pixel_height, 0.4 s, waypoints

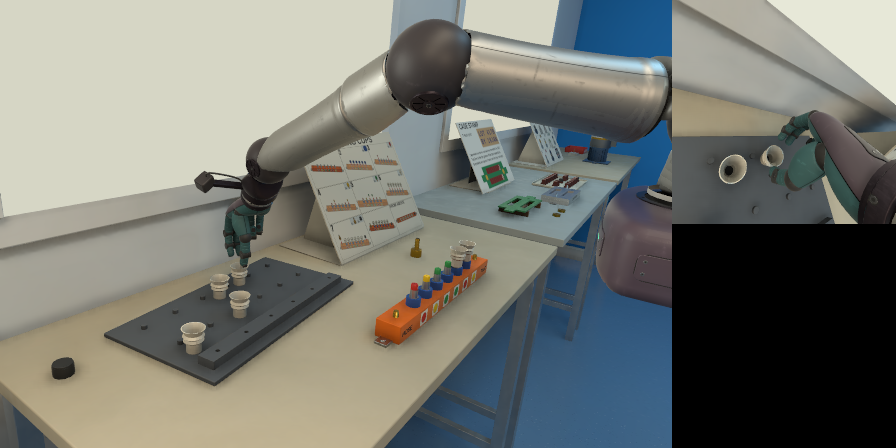R -169 349 894, 0 100 0, -46 0 89, 43, tips 15 18 124, 24 75 125, 6 76 125, -10 40 66, -21 39 59. Base. Camera 418, 2 29 96, 100 -6 0

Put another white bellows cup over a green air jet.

R239268039500500500498t500503500i500498500m500498500r500500500l500499499
